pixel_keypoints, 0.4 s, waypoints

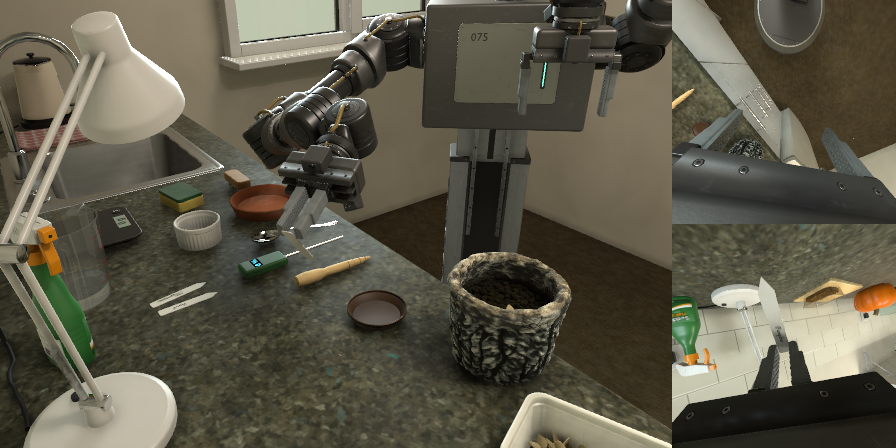R -56 3 688, -38 71 -59, 91 17 -39, 15. L 362 -187 841, 4 89 46, 98 6 -20, 110. Camera 501, -4 -89 -46

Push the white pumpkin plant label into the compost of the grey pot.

R572399480563445414586446429 L736207500
